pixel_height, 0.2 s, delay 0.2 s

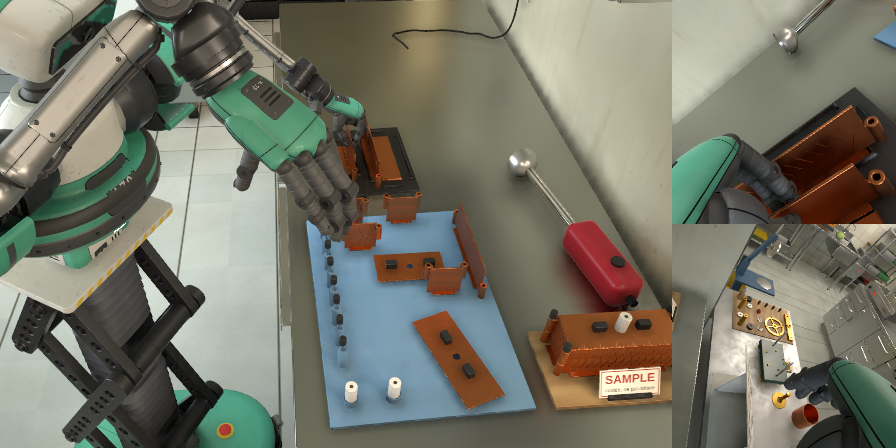R -38 412 484, 0 100 0, 90 0 -43, 96, tips 15 -12 123, 21 106 124, 4 106 125, -13 107 122, -28 104 102. L 48 923 1298, 8 100 2, -98 8 -17, 0, tips 15 -39 124, 23 -52 125, 6 -53 125, -10 -42 56, -22 -41 51. Base. Camera 990, 1 68 73, 100 -1 0

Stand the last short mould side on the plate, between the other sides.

R292196578 L350137077500500500504t500503500i500496500m500497500r500500500l500500500 B500500500
